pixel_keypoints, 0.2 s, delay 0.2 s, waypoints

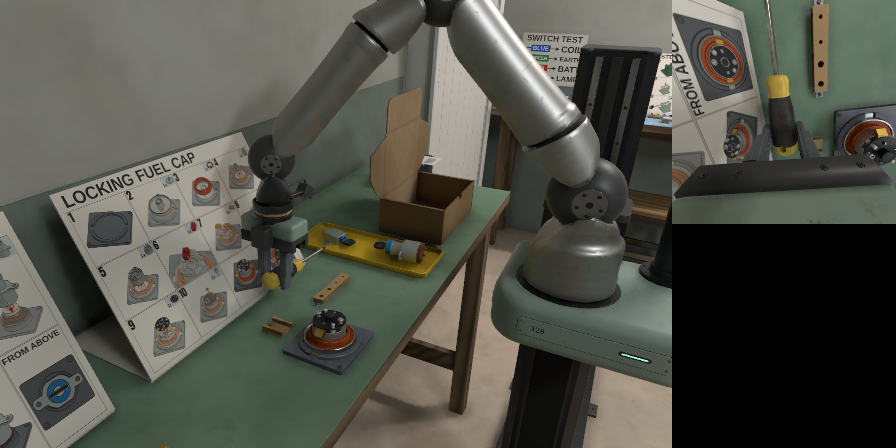R -108 98 946, -1 92 39, 86 21 -47, 33. Base. Camera 1327, 1 -91 -40

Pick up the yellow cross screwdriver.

R437476429426579400435584416 B500500500
